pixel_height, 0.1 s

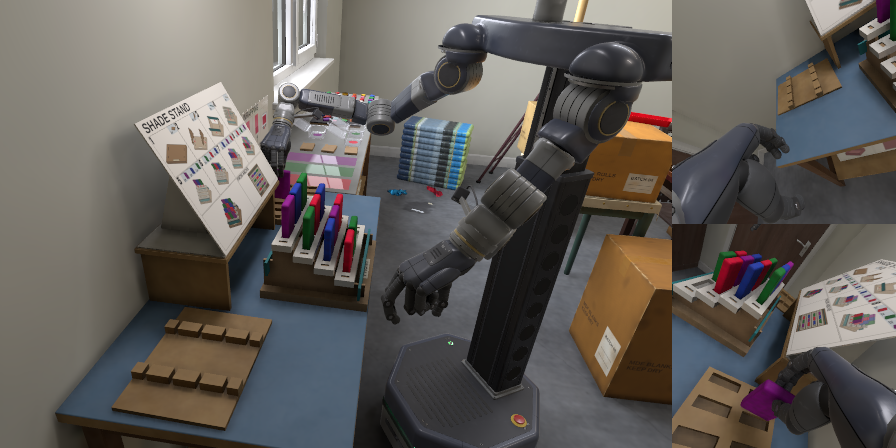R -146 494 1240, -3 100 -9, -21 -10 -97, 11, tips 15 35 123, 24 60 125, 9 61 124, -9 40 59, -21 40 53. L 154 462 568, 0 100 0, 98 0 18, 58, tips 15 -10 124, 24 -84 126, 7 -83 126, -10 -40 66, -21 -39 60. Base. Camera 644, 2 47 88, 100 -5 0

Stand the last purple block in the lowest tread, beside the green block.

R289162187499519500489t503524490i498488496m497487494r500501498l500501498 L415310182500500500501t500500500i500500500m500500500r500500500l501500500 B500500500
